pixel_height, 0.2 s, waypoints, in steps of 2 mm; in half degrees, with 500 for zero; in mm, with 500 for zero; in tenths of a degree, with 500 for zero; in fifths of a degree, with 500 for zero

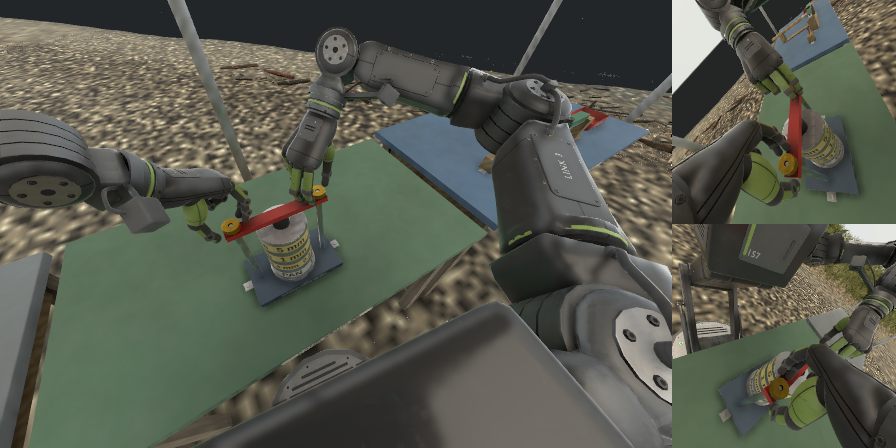R -39 317 336, 0 100 0, -53 0 -85, 43, tips 14 18 124, 24 76 125, 6 76 125, -10 40 66, -21 39 59. L -191 316 244, 0 100 1, -54 0 -84, 43, tips 15 -18 124, 24 -76 126, 6 -76 126, -10 -41 66, -21 -39 60. Base. Head -22 52. Camera 1292, 0 79 61, 100 0 0

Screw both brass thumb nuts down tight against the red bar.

R316189487500466500501t500500500i500500500m500500500r500500500l500500499 L229224488500465500500t500500500i500500500m500500500r500500500l500500500 B500500500 E501500
